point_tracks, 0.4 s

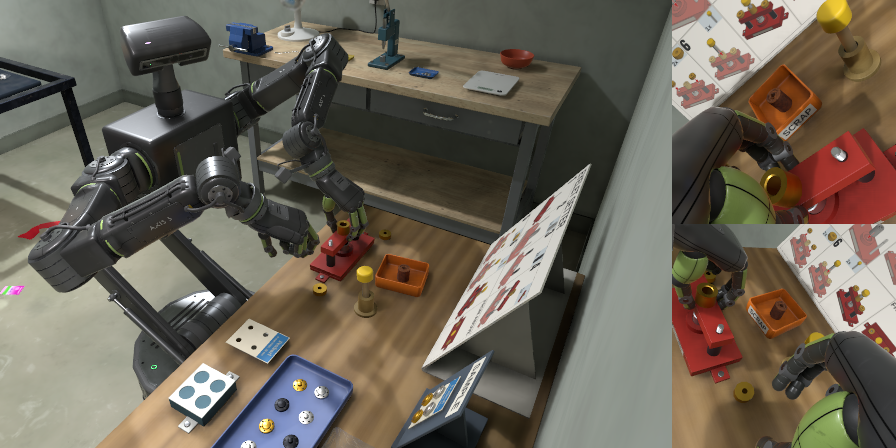R -92 49 984, -3 69 72, 99 -9 13, 40, tips 15 19 124, 23 74 125, 7 75 125, -10 40 66, -22 39 59. L 17 16 1154, 3 80 60, -86 -29 42, 27, tips 15 -25 125, 25 -67 125, 6 -67 126, -10 -43 56, -22 -42 51. Base. Camera 761, 0 -81 -59
0: (284.2, 203.5, 0.898)
1: (270.8, 250.4, 0.981)
2: (302.3, 247.5, 0.988)
3: (0.015, 0.019, 0.124)
4: (0.023, 0.074, 0.125)
5: (0.007, 0.075, 0.125)
6: (-0.010, 0.040, 0.066)
7: (-0.022, 0.039, 0.059)
10: (341.4, 185.0, 1.081)
11: (333.4, 227.2, 1.164)
12: (351.7, 233.4, 1.144)
13: (0.015, -0.025, 0.125)
14: (0.025, -0.067, 0.125)
15: (0.006, -0.067, 0.126)
16: (-0.010, -0.043, 0.056)
17: (-0.022, -0.042, 0.051)
base: (0.000, 0.000, 0.000)

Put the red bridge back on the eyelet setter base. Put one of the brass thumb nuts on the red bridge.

0: (285.4, 203.2, 0.899)
1: (272.1, 250.4, 0.982)
2: (303.6, 247.4, 0.989)
7: (-0.021, 0.039, 0.060)
10: (341.7, 174.1, 1.068)
11: (331.8, 216.8, 1.153)
12: (353.3, 224.9, 1.128)
13: (0.015, -0.020, 0.125)
14: (0.025, -0.073, 0.125)
15: (0.006, -0.071, 0.126)
16: (-0.010, -0.042, 0.058)
